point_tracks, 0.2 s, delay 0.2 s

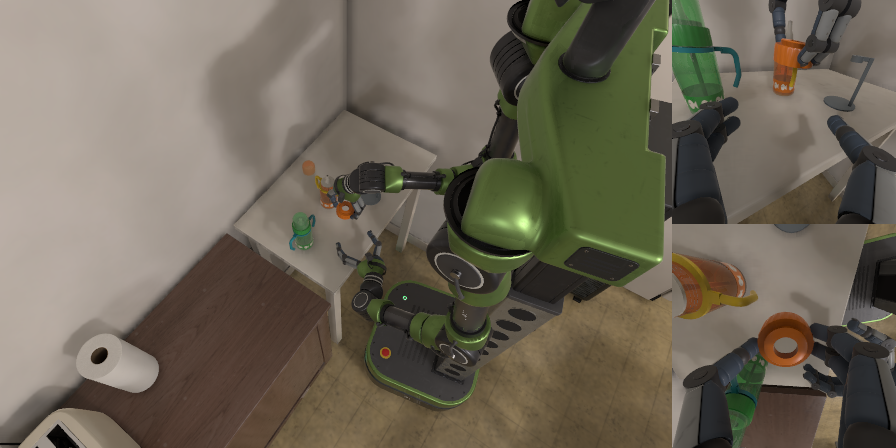R 29 -51 1331, -4 48 88, 87 45 -21, 52, tips 0 -34 145, 12 35 146, -12 35 146. L 63 58 1341, -42 -71 56, 90 -38 20, 98, tips 0 58 145, 12 -57 147, -12 -57 146. Camera 2048, -2 -50 -86
0: (346.3, 187.3, 1.226)
1: (334.4, 202.8, 1.339)
2: (353.5, 212.5, 1.324)
3: (0.000, -0.034, 0.145)
4: (0.012, 0.035, 0.146)
5: (-0.012, 0.035, 0.146)
10: (371.1, 268.4, 1.274)
11: (369.9, 233.6, 1.353)
12: (338.1, 247.3, 1.330)
13: (0.000, 0.058, 0.145)
14: (0.012, -0.057, 0.147)
15: (-0.012, -0.057, 0.146)

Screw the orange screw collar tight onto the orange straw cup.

0: (347.3, 166.3, 1.133)
1: (333.5, 183.2, 1.244)
2: (348.7, 193.4, 1.235)
3: (0.000, -0.023, 0.143)
4: (0.012, 0.025, 0.145)
5: (-0.012, 0.026, 0.145)
10: (371.2, 248.3, 1.304)
11: (364.3, 215.8, 1.383)
12: (335.5, 232.8, 1.351)
14: (0.012, -0.058, 0.147)
